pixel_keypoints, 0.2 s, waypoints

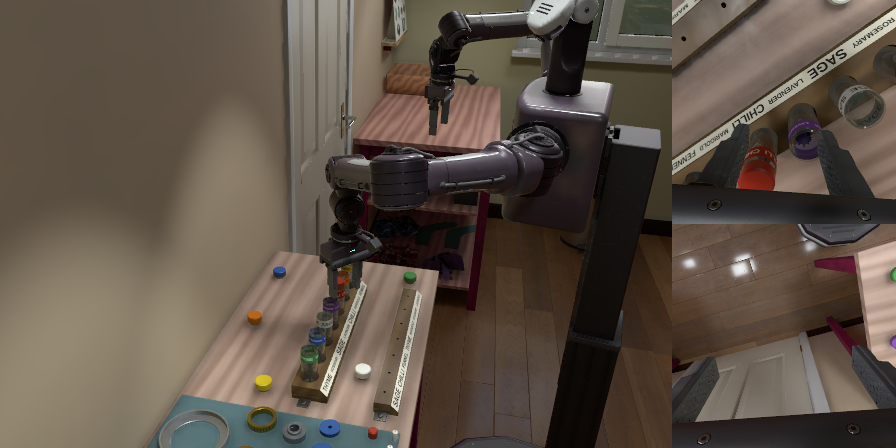R 295 -283 1806, -1 90 44, -41 40 -82, 110. L 20 145 1443, -2 90 44, -80 26 -54, 56. Base. Camera 912, 1 -90 -44

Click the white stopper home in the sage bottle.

R604289499607342499595361499 L516551473500629474527612474 B500500500
